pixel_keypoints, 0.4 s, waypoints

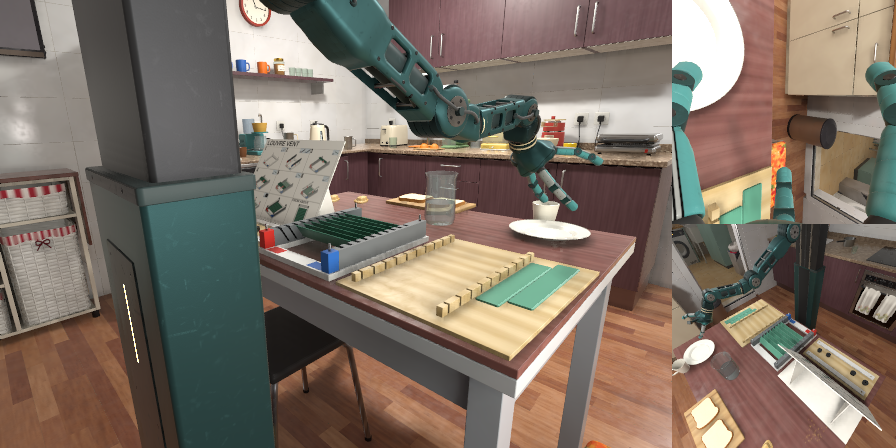R 564 -87 908, 77 64 3, 22 -22 -95, 148, tips 0 -85 153, 73 42 152, -73 42 153. Base. Camera 322, -2 -96 -26

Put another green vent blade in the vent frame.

R692423512t500500500i500500500m500500500 B500500500
